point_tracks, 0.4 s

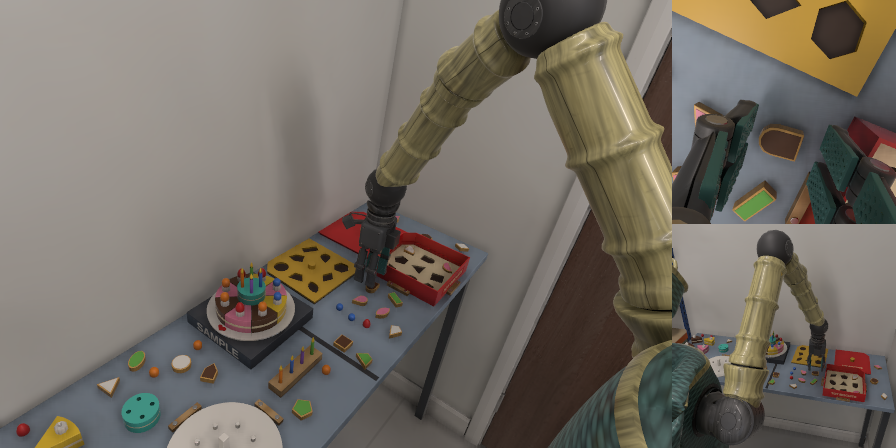R 84 114 1080, -10 84 54, 52 -42 74, 50. Base. Camera 714, 10 -84 -53
0: (377.3, 228.8, 1.015)
1: (363.1, 277.5, 1.054)
2: (376.6, 263.3, 1.105)
base: (0.000, 0.000, 0.000)

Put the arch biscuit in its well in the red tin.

0: (377.1, 231.2, 1.019)
1: (362.7, 279.7, 1.057)
2: (376.1, 265.5, 1.109)
